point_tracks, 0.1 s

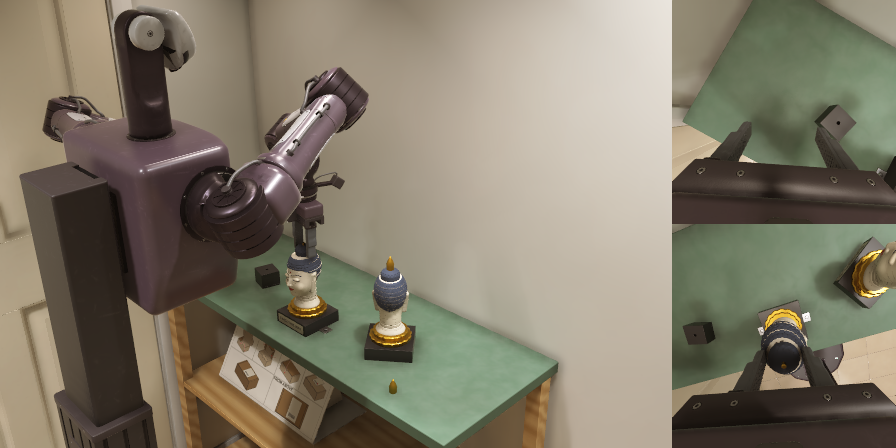R -71 53 1726, 3 91 41, 50 34 -80, 49. L -284 44 1959, 17 72 67, 92 13 -37, 85. Base. Camera 948, -3 -91 -41
0: (301.4, 197.4, 1.677)
1: (296.9, 240.8, 1.753)
2: (311.1, 251.9, 1.698)
10: (212.1, 205.6, 1.879)
11: (242.7, 242.9, 1.940)
12: (207.5, 237.1, 1.979)
base: (0.000, 0.000, 0.000)

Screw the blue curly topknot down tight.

0: (301.0, 197.4, 1.677)
1: (291.3, 243.2, 1.742)
2: (316.3, 249.3, 1.709)
10: (212.0, 205.6, 1.879)
11: (242.6, 242.8, 1.939)
12: (207.3, 237.1, 1.979)
